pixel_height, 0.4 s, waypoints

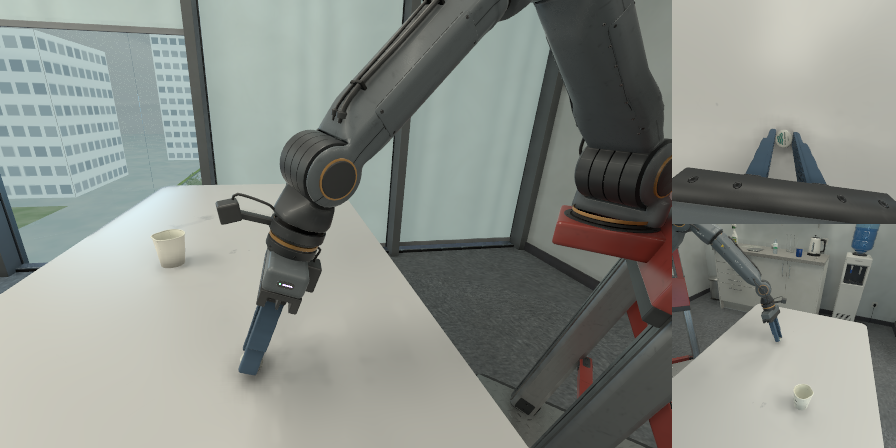R -111 321 366, -34 94 -4, -13 0 99, 30. Camera 346, 1 33 94, 100 -2 0

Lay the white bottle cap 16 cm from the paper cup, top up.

R248320068500500500497
